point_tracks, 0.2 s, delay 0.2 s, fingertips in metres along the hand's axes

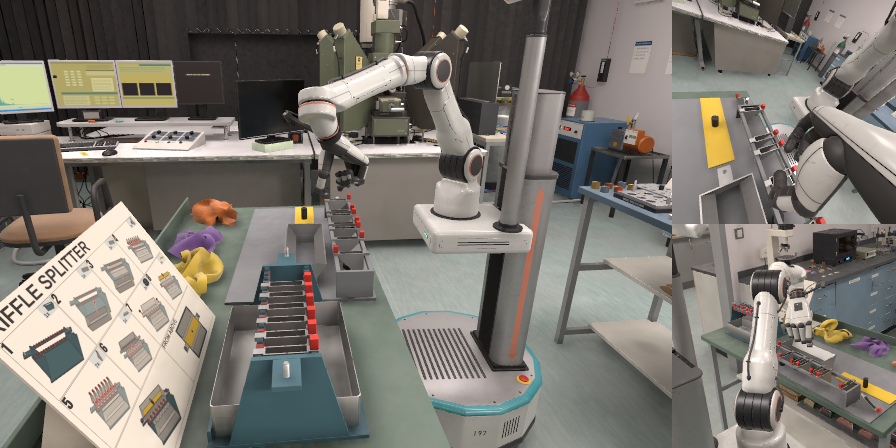R -5 -86 1225, -15 88 45, 68 -24 69, 21, tips 24 36 156, 24 94 156, 9 62 105, -14 57 94, -31 56 84. Base. Camera 509, 1 -94 -35
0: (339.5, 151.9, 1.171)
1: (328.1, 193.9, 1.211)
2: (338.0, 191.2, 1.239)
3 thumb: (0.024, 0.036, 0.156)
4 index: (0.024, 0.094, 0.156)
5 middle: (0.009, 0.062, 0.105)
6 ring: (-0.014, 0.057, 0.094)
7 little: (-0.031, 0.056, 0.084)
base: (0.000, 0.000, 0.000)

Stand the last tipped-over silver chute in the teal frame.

0: (335.3, 148.8, 1.231)
1: (328.8, 189.4, 1.273)
2: (338.5, 187.8, 1.288)
3 thumb: (0.024, 0.042, 0.154)
4 index: (0.025, 0.091, 0.157)
5 middle: (0.009, 0.061, 0.106)
6 ring: (-0.014, 0.057, 0.093)
7 little: (-0.030, 0.056, 0.084)
